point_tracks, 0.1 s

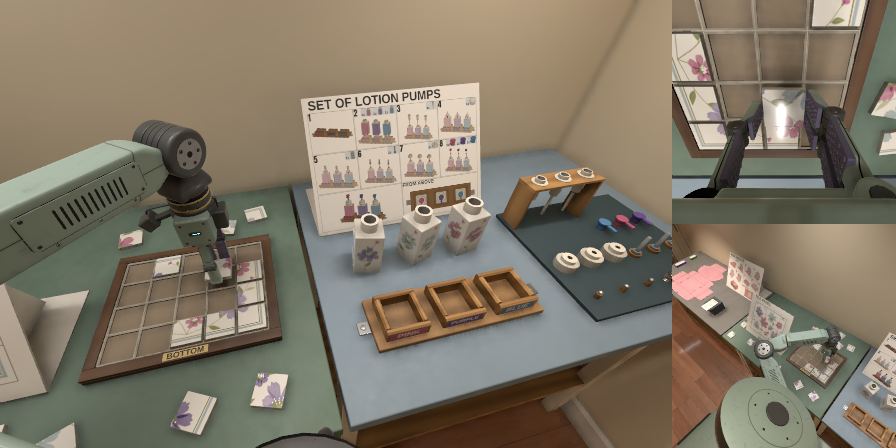R -230 77 596, -1 74 68, -23 -66 72, 47. Base. Camera 512, 0 -74 -68
0: (196.5, 215.9, 0.515)
1: (214.2, 276.8, 0.572)
2: (215.7, 250.4, 0.620)
base: (0.000, 0.000, 0.000)

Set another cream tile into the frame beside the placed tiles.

0: (197.5, 217.5, 0.516)
1: (215.5, 277.5, 0.574)
2: (216.8, 252.6, 0.619)
